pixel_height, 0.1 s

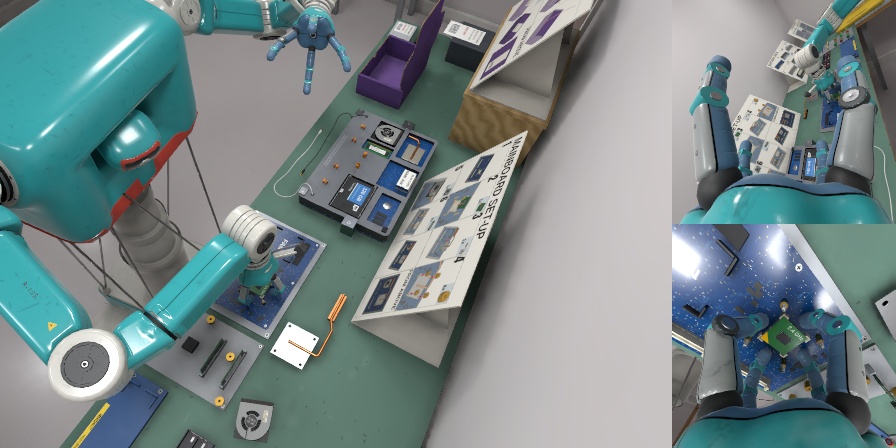R -92 844 394, 1 100 3, -45 3 -89, 50, tips 0 -31 123, 31 0 123, 0 32 122, -31 0 123. L -9 551 728, -7 7 -100, -100 -5 7, 126, tips 0 73 123, 73 0 123, 0 -73 123, -73 0 123. Base. Camera 866, 6 84 54, 100 -8 0

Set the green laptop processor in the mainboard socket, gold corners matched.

R258282027500500500504t500500500i500500500m500504502r500500500 L308060315
